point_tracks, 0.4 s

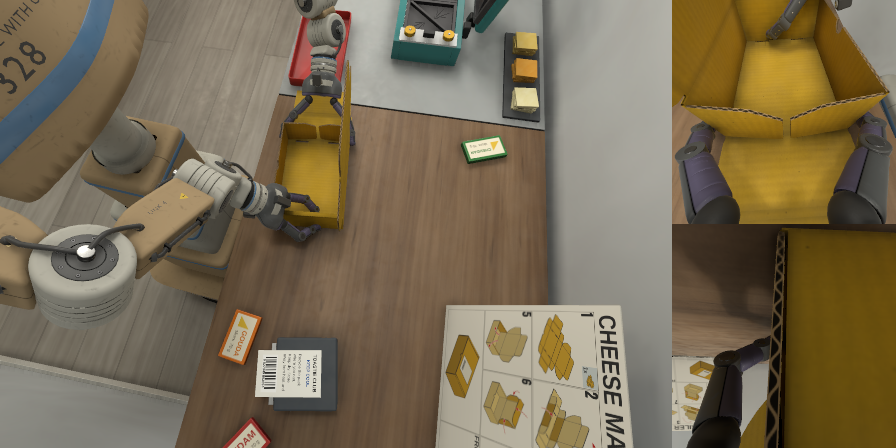R -43 -3 747, 70 29 65, 8 -94 32, 2, tips 0 -10 143, 0 8 143. L -42 -204 815, -9 97 23, -99 -10 6, 126, tips 0 86 138, 0 -82 140. Base. Camera 724, -2 -33 -94
0: (270.4, 204.0, 0.668)
1: (314.8, 226.3, 0.743)
2: (315.8, 216.8, 0.750)
3: (0.000, -0.010, 0.143)
4: (0.000, 0.008, 0.143)
10: (321.3, 85.4, 0.788)
11: (287.5, 135.7, 0.819)
12: (347.7, 141.0, 0.811)
13: (0.000, 0.086, 0.138)
14: (0.000, -0.082, 0.140)
base: (0.000, 0.000, 0.000)

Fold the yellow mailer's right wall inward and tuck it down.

0: (269.1, 206.0, 0.683)
1: (314.9, 227.2, 0.753)
2: (315.9, 217.2, 0.761)
3: (0.000, -0.012, 0.143)
4: (0.000, 0.010, 0.143)
10: (320.9, 86.4, 0.790)
11: (287.1, 136.4, 0.821)
12: (347.0, 141.9, 0.813)
13: (0.000, 0.076, 0.143)
14: (0.000, -0.062, 0.148)
